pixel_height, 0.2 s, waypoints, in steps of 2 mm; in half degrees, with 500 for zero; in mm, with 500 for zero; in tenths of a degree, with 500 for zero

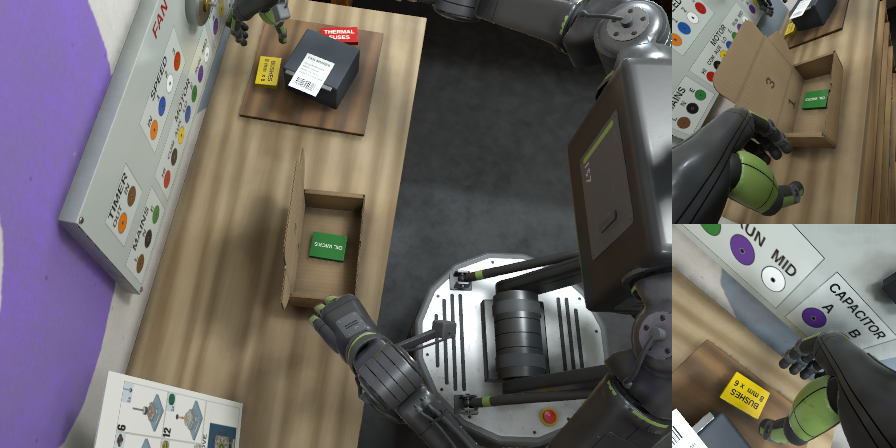R -138 1057 851, 14 99 -1, -99 14 10, 63, tips 15 8 125, 21 85 126, 4 86 125, -12 87 122, -28 88 109. L 29 1034 261, -3 100 5, 49 6 -87, 34, tips 15 -22 124, 21 -71 125, 4 -72 125, -12 -72 121, -27 -74 109. Base. Camera 1973, 1 92 39, 100 -1 0

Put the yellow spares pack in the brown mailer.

R261037458500501500501t500500500i500500500m500500500r500500500l500500500 L349329469500500500501t500500500i500500500m500500500r500500500l500500500 B500500500
